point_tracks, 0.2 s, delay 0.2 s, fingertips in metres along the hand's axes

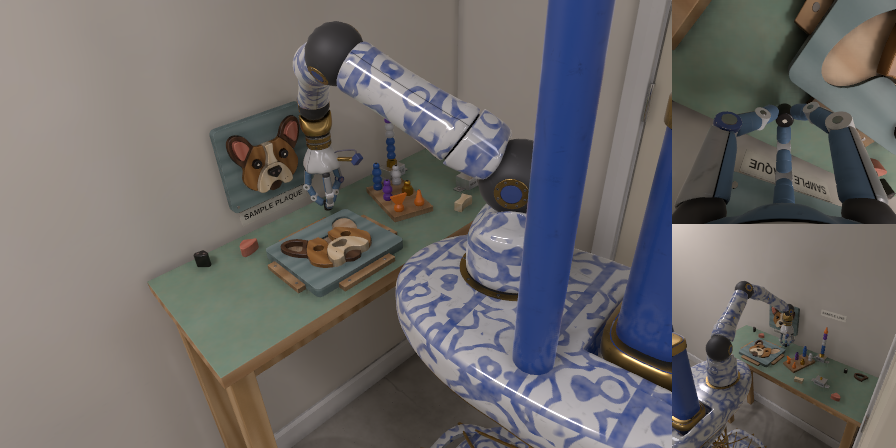R -22 -60 1210, 12 85 52, -72 43 -54, 17, tips 0 -16 146, 15 8 146, -14 8 146. Base. Camera 622, -12 -84 -52
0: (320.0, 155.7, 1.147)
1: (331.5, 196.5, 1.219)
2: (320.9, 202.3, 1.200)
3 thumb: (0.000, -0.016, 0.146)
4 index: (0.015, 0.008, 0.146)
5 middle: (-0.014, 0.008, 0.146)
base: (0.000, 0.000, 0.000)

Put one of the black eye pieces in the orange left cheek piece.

0: (311.8, 155.0, 1.044)
1: (323.0, 201.0, 1.112)
2: (316.0, 204.8, 1.100)
3 thumb: (0.000, -0.010, 0.143)
4 index: (0.006, 0.004, 0.142)
5 middle: (-0.005, 0.003, 0.142)
